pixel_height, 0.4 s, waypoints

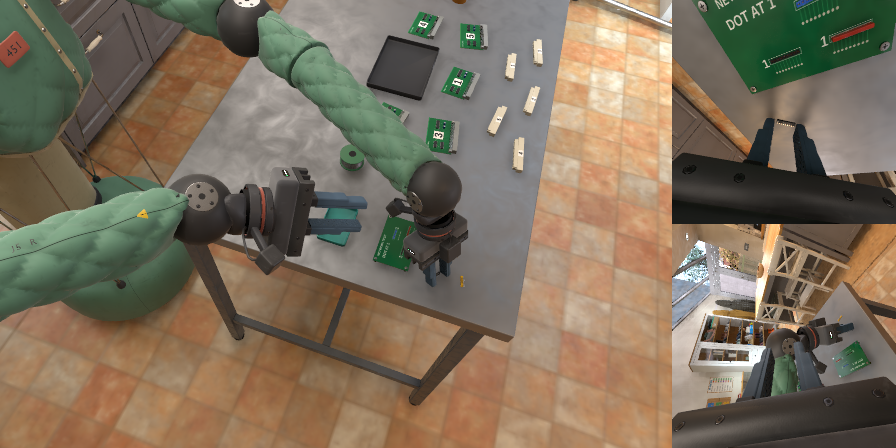R 39 561 352, 94 29 17, -18 86 -48, 26. L 212 815 380, 20 94 -27, 80 0 60, 25. Camera 830, 2 86 51, 100 -2 0

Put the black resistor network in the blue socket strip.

R353213268 L437273015500500500493
